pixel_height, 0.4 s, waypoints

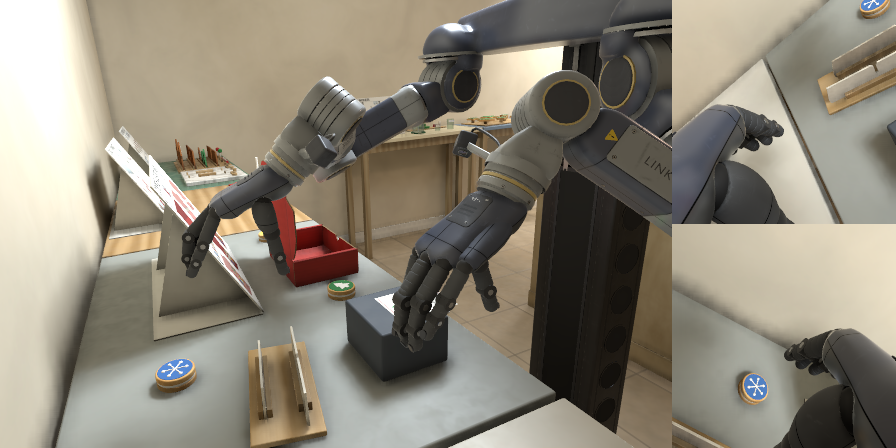R -144 221 538, -14 99 -3, -97 -14 -20, 96, tips 15 -12 123, 21 106 124, 4 106 125, -13 107 122, -28 104 102. L 108 247 428, 0 100 0, 92 0 39, 96, tips 15 12 123, 21 -106 124, 4 -106 125, -13 -107 122, -28 -104 102. Base. Camera 397, -2 30 95, 100 6 0

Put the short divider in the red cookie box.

R238272167 L447320142500500500500 B500500500
